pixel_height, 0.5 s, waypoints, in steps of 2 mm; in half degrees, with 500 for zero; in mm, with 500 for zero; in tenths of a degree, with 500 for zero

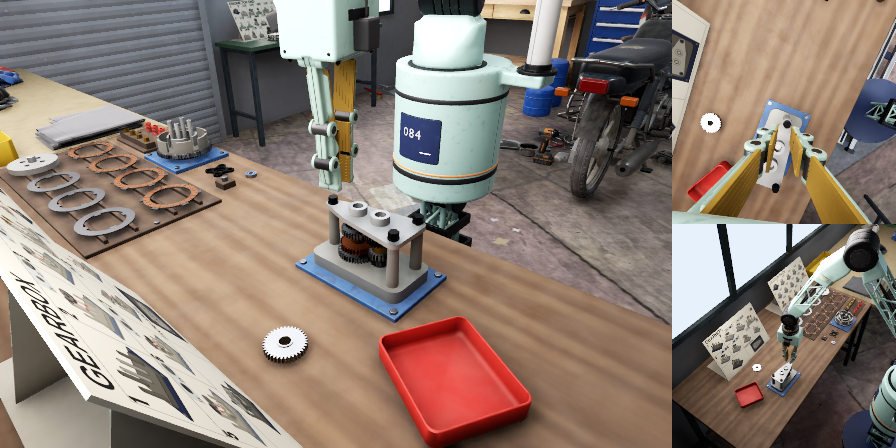R -9 266 613, 0 100 0, 50 0 87, 23. Base. Camera 1245, -2 50 86, 100 3 0

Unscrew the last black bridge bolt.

R331175483501597500500 B500499500
